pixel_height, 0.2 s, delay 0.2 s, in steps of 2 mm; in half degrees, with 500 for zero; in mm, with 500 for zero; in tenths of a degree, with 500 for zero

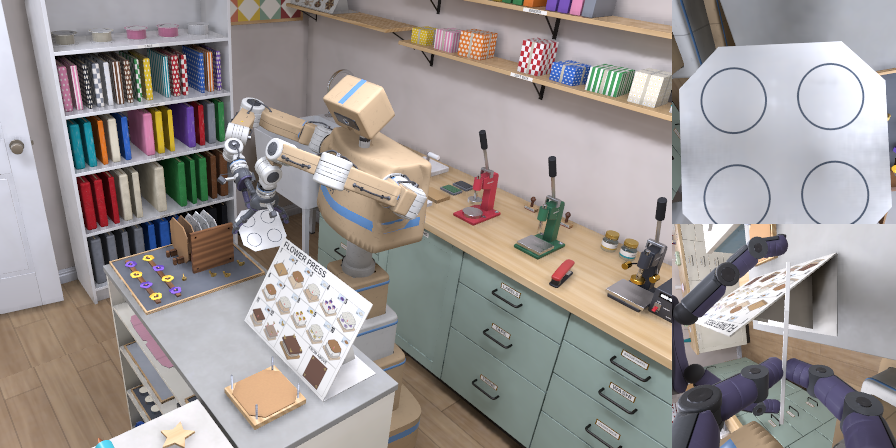R -226 884 1713, 39 57 -72, -27 82 50, 0, tips 0 -7 145, 0 7 146. L -196 923 1658, -13 96 24, -88 0 -47, 126, tips 0 91 135, 0 -89 136. Base. Camera 2031, 3 48 88, 100 -5 0

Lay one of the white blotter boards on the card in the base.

R253207574t500515493i500478488 L260227552500500500500t500501499i500498498 B500500500
